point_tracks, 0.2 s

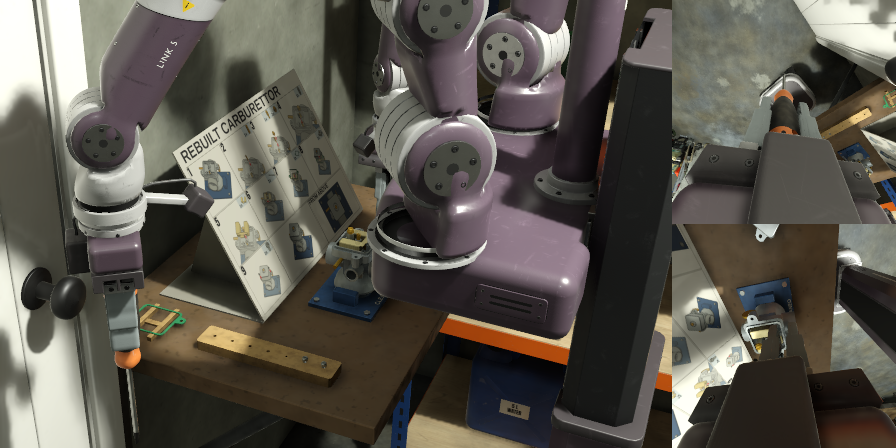R 84 -28 1510, -4 90 44, 92 21 -34, 11. L -222 107 981, -2 88 48, -24 -47 85, 32. Base. Camera 852, 3 -88 -48
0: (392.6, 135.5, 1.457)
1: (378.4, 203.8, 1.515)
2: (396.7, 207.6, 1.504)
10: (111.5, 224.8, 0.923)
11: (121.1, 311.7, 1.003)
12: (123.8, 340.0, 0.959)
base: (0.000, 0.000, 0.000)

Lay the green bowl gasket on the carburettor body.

0: (389.9, 136.0, 1.453)
1: (364.1, 202.3, 1.516)
2: (406.2, 210.6, 1.494)
10: (111.2, 224.7, 0.923)
11: (121.1, 314.0, 0.999)
12: (123.3, 337.3, 0.962)
